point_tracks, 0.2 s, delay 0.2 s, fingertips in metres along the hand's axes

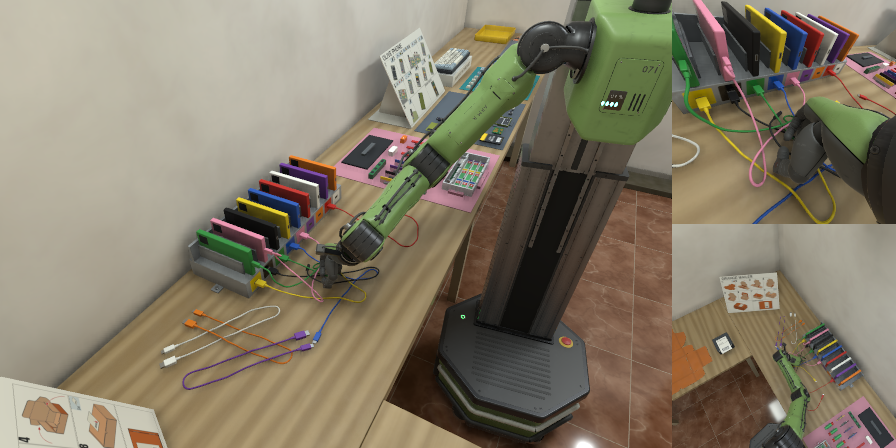R -31 139 1050, -27 83 48, -17 -53 83, 4, tips 18 33 106, 18 61 107, 6 44 74, -10 40 66. Base. Camera 789, -2 -78 -63
0: (335.9, 239.9, 0.992)
1: (323.2, 283.3, 1.040)
2: (321.7, 276.8, 1.060)
3 thumb: (0.018, 0.033, 0.106)
4 index: (0.018, 0.061, 0.107)
5 middle: (0.006, 0.044, 0.074)
6 ring: (-0.010, 0.040, 0.066)
base: (0.000, 0.000, 0.000)

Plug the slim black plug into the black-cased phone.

0: (335.9, 246.9, 1.010)
1: (323.7, 290.2, 1.054)
2: (321.9, 283.5, 1.075)
3 thumb: (0.018, 0.032, 0.107)
4 index: (0.018, 0.063, 0.108)
5 middle: (0.006, 0.044, 0.075)
6 ring: (-0.010, 0.041, 0.067)
